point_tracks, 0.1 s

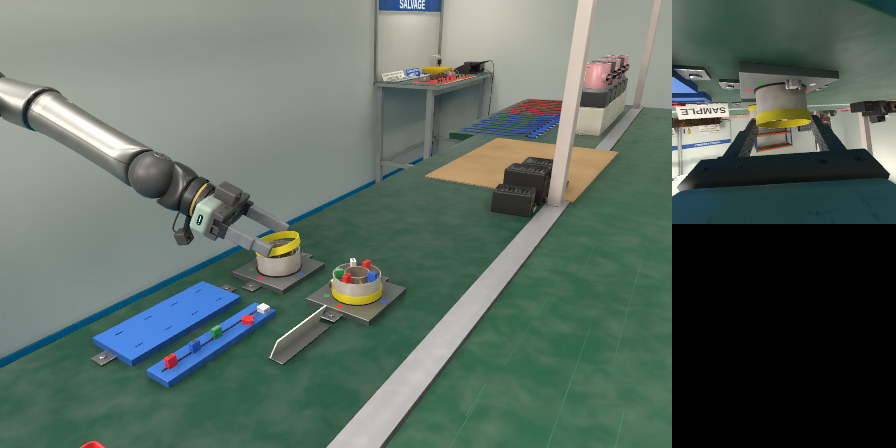R -104 22 813, 89 46 -2, 22 -37 90, 75. Base. Camera 386, -1 -93 -37
0: (207.5, 202.8, 0.816)
1: (261.6, 248.6, 0.770)
2: (280.9, 225.6, 0.856)
base: (0.000, 0.000, 0.000)

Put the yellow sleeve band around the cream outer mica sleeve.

0: (208.6, 203.9, 0.816)
1: (262.7, 250.3, 0.771)
2: (281.6, 227.4, 0.856)
